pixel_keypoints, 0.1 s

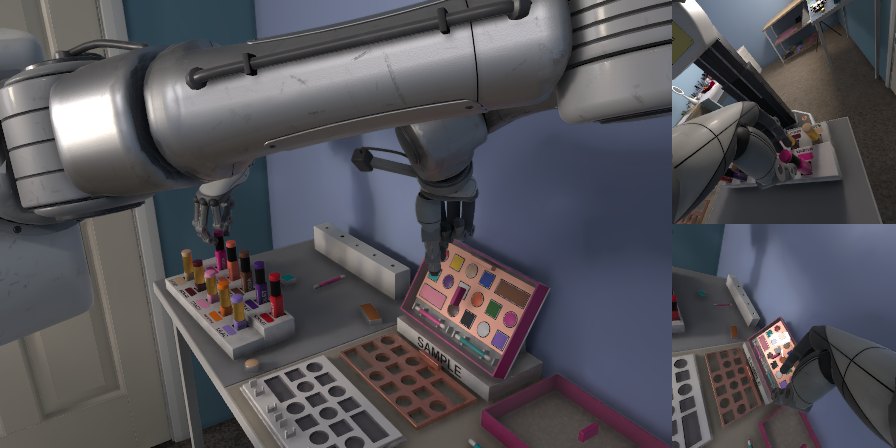R 137 45 809, 3 92 39, 37 -37 85, 14, tips 15 30 134, 17 72 136, 7 47 80, -11 43 71. L -243 19 1231, 3 92 40, 55 -34 76, 25, tips 15 -30 134, 25 -71 135, 6 -71 135, -11 -44 72. Camera 614, -3 -92 -39

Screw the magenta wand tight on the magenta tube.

R604422500597555502603542497t500500500i500499500m500500500r500500500 L375430501384507501379518500t500500500i500500500m500500500r500500500
